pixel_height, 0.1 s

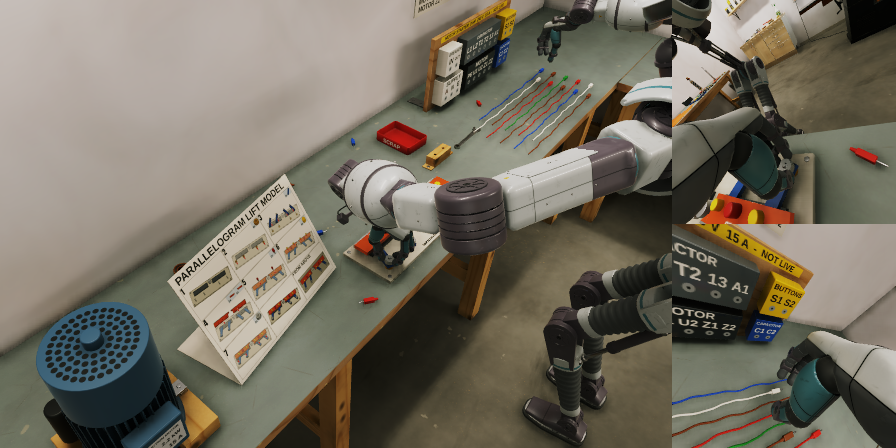R 837 931 2049, 0 100 0, -17 0 99, 38, tips 21 28 154, 34 87 154, 9 87 154. L 144 1033 1024, 0 100 2, -98 0 19, 16, tips 22 -39 153, 33 -77 154, 8 -74 153. Base. Camera 1085, 0 67 74, 100 0 0

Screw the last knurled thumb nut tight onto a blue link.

R547053153500500500500t500500500i500500500m500501500 L389255052499546501485t502475491i498513496m500510496 B500500500
